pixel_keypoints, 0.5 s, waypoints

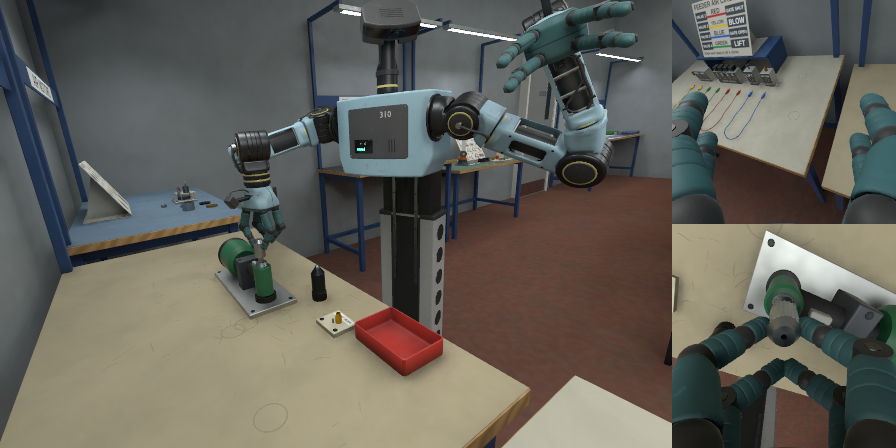R -170 41 782, 6 96 28, -84 -11 54, 16, tips 19 -16 130, 19 16 130, -19 5 126, -19 -5 126. L 302 -232 441, -38 58 -72, -79 19 58, 112, tips 19 66 131, 19 -66 131, -19 -66 131, -19 66 131. Base. Camera 399, -6 -96 -27

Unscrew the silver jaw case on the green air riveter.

R415450505426523520417525488t499526486i500461474m500474481r500526481 L714219500669275500785202500 B500500500
